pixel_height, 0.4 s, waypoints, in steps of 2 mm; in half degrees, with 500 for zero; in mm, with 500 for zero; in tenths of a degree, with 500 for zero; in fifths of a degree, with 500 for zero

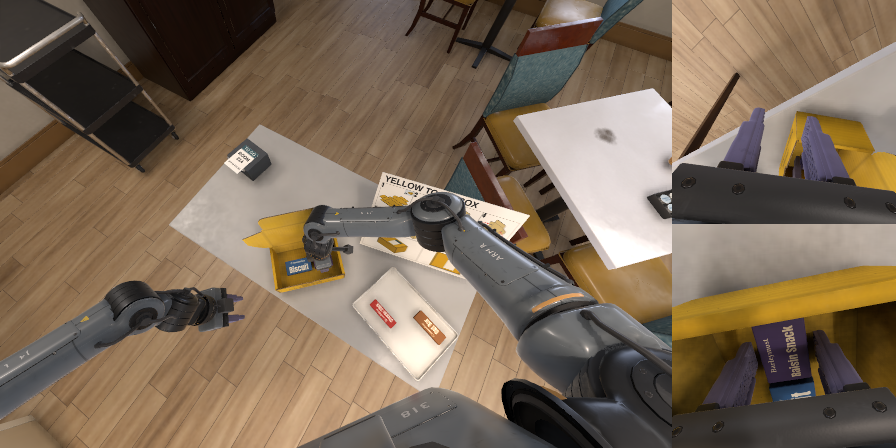R -48 885 205, 0 100 0, 22 0 -97, 59. L -279 751 35, 25 97 6, -23 0 97, 40. Base. Head -20 69. Camera 1703, 0 93 36, 100 0 0

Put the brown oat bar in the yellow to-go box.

R323257449501499500500 L236307476500500501500 B500500500
